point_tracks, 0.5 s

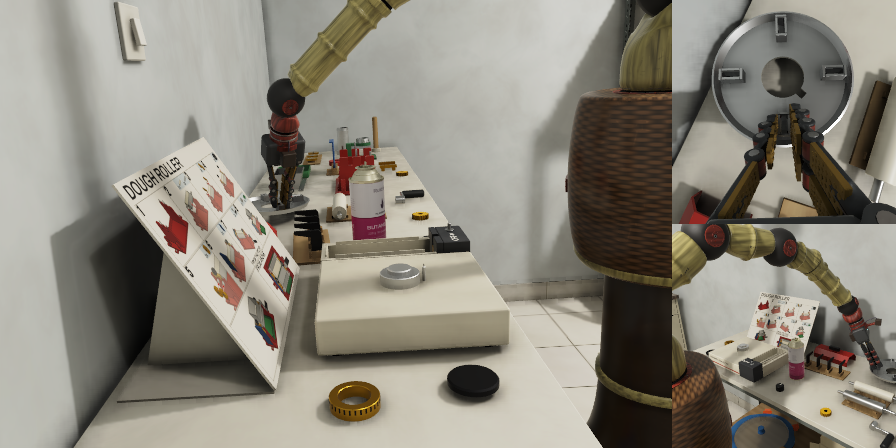R -138 -62 1393, -11 75 65, 92 -18 36, 14. Base. Camera 371, -7 -96 -27
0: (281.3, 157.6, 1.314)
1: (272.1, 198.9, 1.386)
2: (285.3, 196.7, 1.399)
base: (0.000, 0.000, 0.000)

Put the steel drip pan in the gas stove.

0: (314.1, 126.7, 1.254)
1: (303.8, 171.4, 1.326)
2: (311.6, 170.0, 1.335)
